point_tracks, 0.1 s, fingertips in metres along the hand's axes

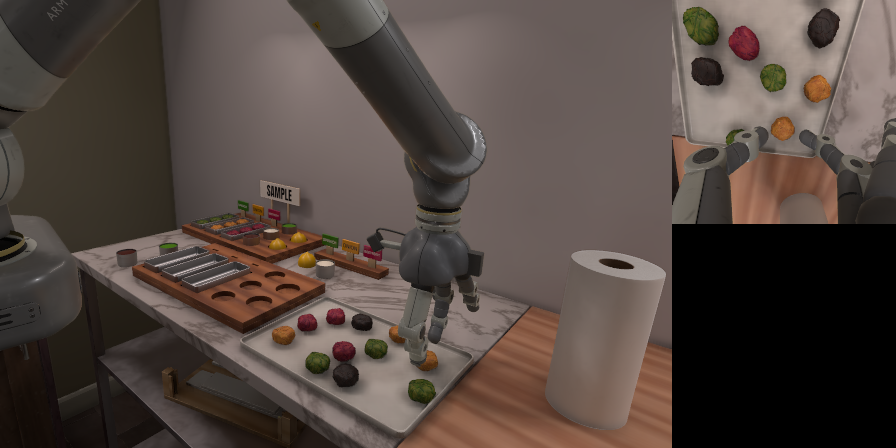R 136 172 643, -1 95 30, 55 -25 80, 41, tips 0 -33 176, 30 125 157, 0 31 178, -30 124 157. Base. Camera 392, 3 -96 -28
0: (432.9, 263.7, 0.607)
1: (418.1, 348.0, 0.619)
2: (433.7, 329.2, 0.668)
3 thumb: (0.000, -0.033, 0.176)
4 index: (0.030, 0.125, 0.157)
5 middle: (0.000, 0.031, 0.178)
6 ring: (-0.030, 0.124, 0.157)
base: (0.000, 0.000, 0.000)

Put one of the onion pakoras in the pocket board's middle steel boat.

0: (431.9, 273.2, 0.611)
1: (417.4, 356.7, 0.623)
2: (433.0, 337.3, 0.672)
3 thumb: (0.000, -0.034, 0.176)
5 middle: (0.000, 0.032, 0.178)
6 ring: (-0.030, 0.125, 0.158)
